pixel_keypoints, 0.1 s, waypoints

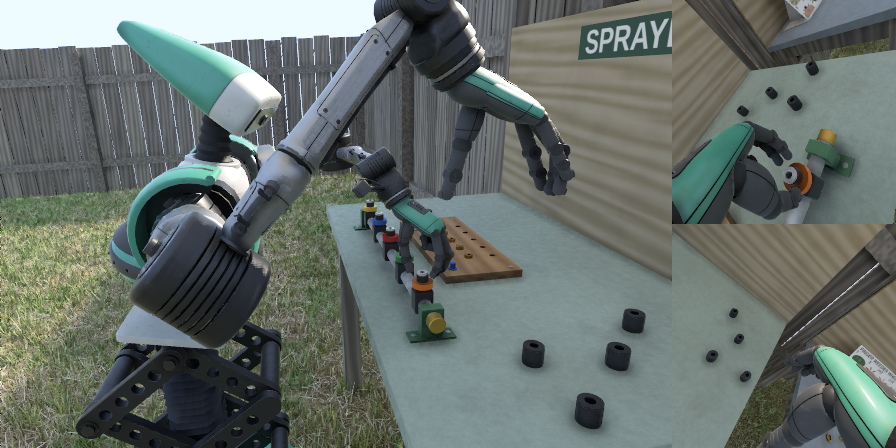R 185 -44 528, 5 95 30, 99 -9 9, 96, tips 15 -12 123, 21 106 124, 4 106 125, -13 107 122, -28 104 102. L 169 87 901, 4 96 27, -86 -11 50, 36, tips 15 -22 125, 24 -72 126, 6 -73 126, -10 -40 65, -22 -40 58. Base. Camera 485, -5 -95 -31

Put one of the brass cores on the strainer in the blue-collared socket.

R665279500610447500706436501t500500500i500500500 L585465495569551497599557494t500500500i501501500m500501500r500500501l500501501 B500499500
